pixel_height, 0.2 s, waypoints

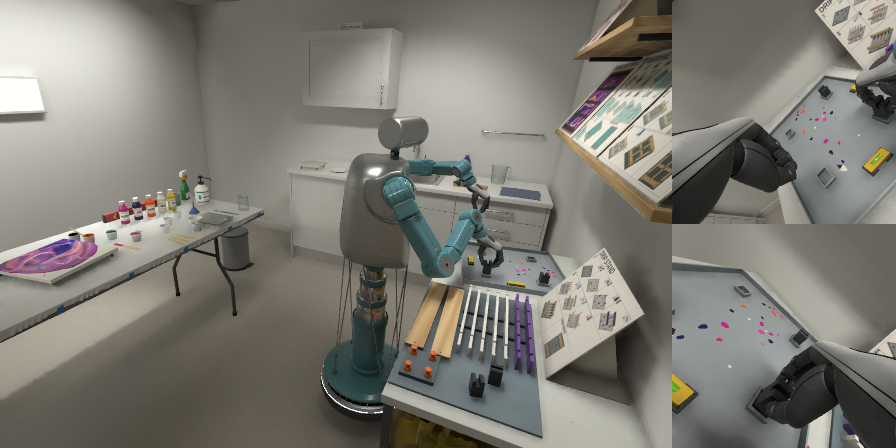R 663 674 1342, 0 100 2, 96 1 -28, 25, tips 15 27 124, 21 67 125, 4 67 125. L 685 527 1579, 0 100 0, -93 0 37, 0, tips 14 -42 123, 21 -50 125, 4 -49 124. Base. Camera 738, 1 36 93, 100 -3 0

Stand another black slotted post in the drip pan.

R487263061500500499485t502513496i500491498m500495498 L477211212t502489496i499509496m500503499 B500500500
